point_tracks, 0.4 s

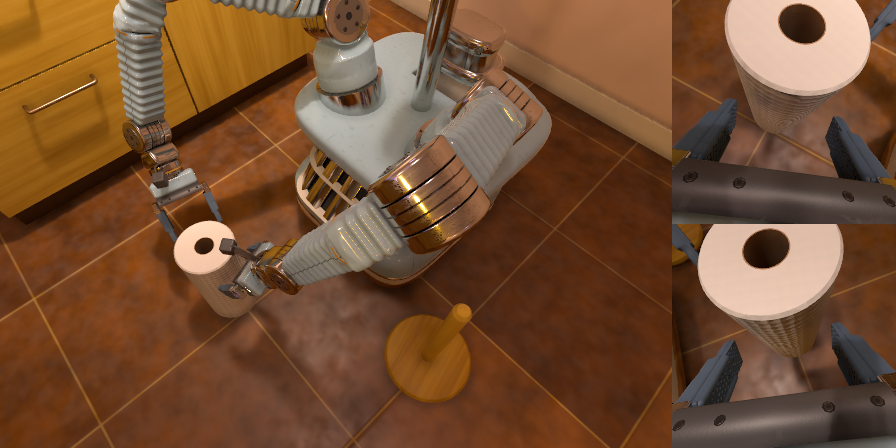R -318 5 907, 34 88 33, -86 43 -26, 94. L -204 99 850, -58 12 80, 47 -75 46, 94. Camera 1018, 0 -52 -85
0: (170.1, 176.7, 0.867)
1: (218.8, 214.4, 0.922)
2: (171.0, 236.1, 0.893)
10: (264.4, 267.5, 0.753)
11: (254.6, 248.3, 0.876)
12: (223.5, 291.5, 0.824)

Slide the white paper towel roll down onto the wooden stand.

0: (174.1, 184.3, 0.869)
1: (222.4, 221.4, 0.924)
2: (174.9, 243.4, 0.895)
10: (258.1, 265.9, 0.766)
11: (249.3, 247.2, 0.888)
12: (218.4, 289.7, 0.836)
